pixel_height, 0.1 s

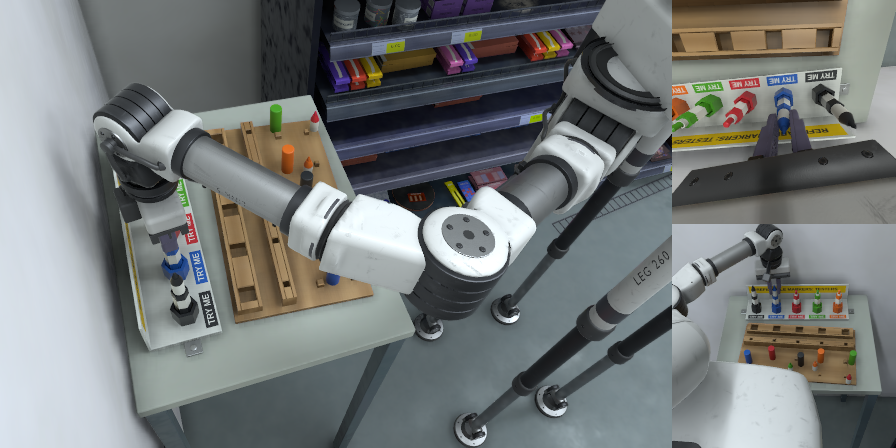R -168 663 416, 0 100 0, 45 0 -89, 16. Base. Camera 776, 9 82 56, 99 -11 0

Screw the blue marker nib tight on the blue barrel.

R166236112500539499492 B500500500
